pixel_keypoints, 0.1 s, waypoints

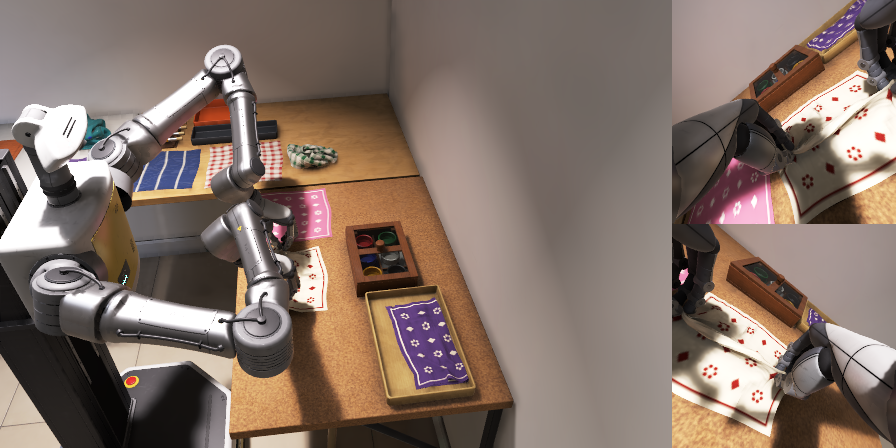R -136 168 1354, 5 78 63, 99 -10 5, 0, tips 18 46 132, 24 60 135, 6 59 134, -11 57 131. L -149 58 1492, 5 78 62, -99 10 -5, 0, tips 18 -44 133, 25 -59 135, 7 -59 134, -12 -55 131. Base. Camera 1805, -4 -78 -63

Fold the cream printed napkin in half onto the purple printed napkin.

R439544499439599499450596499t499503499i499496498m500499500r500500500 L440476499440529499450527499t500495498i499503499m500501499r500498500 B500499500
